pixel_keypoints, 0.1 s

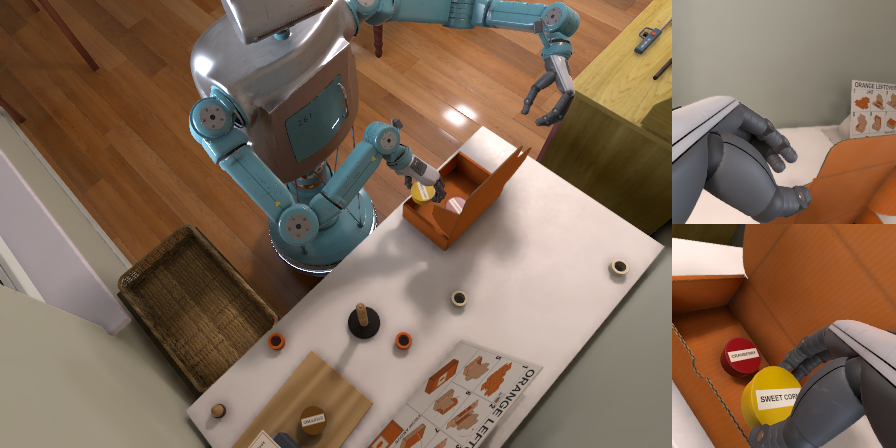R 230 -89 1239, 12 44 89, 88 37 -31, 57, tips 15 11 124, 21 83 126, 4 83 125. L 464 -255 1100, -58 74 34, -63 -67 39, 26, tips 15 -26 124, 21 -67 126, 4 -68 125. Base. Camera 2021, -11 -43 -90

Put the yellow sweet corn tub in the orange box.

R608397509593429507615439512t501516498i499490499m500494499 L734271500687327501705346498t500500500i500500500m500500500 B500500500
